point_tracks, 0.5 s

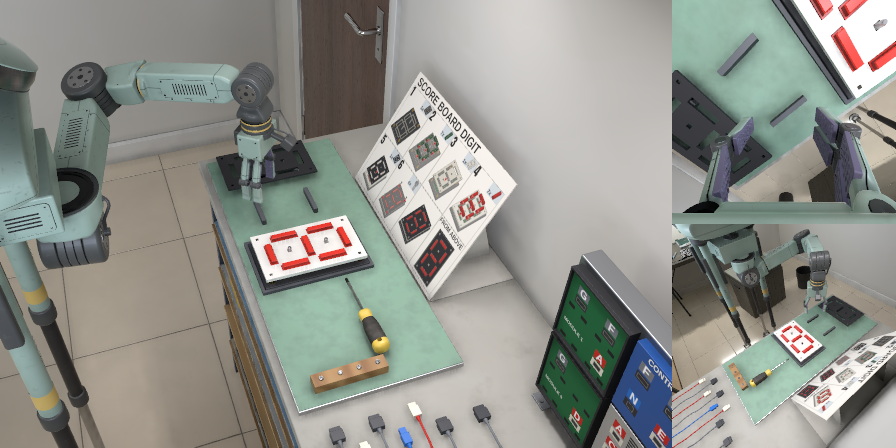R -162 -89 1610, 0 75 66, -36 62 -70, 76. Base. Camera 1115, 0 -74 -67
0: (256.6, 136.8, 1.530)
1: (270.0, 169.6, 1.644)
2: (250.8, 195.4, 1.577)
base: (0.000, 0.000, 0.000)

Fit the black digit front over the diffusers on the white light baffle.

0: (237.9, 108.0, 1.613)
1: (267.4, 144.7, 1.715)
2: (217.0, 160.5, 1.670)
